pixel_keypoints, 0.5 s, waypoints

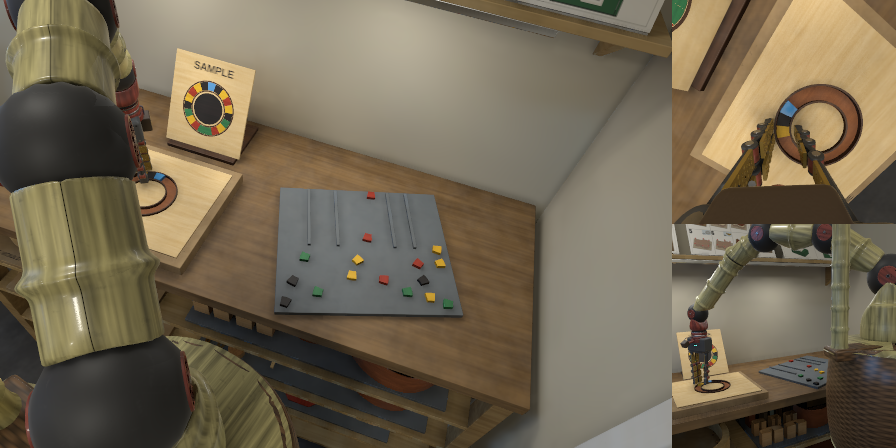R -476 -133 1121, -12 63 77, 34 75 -56, 32. Base. Camera 1768, 11 -63 -76

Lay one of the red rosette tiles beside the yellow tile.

R376389474377435475384456477
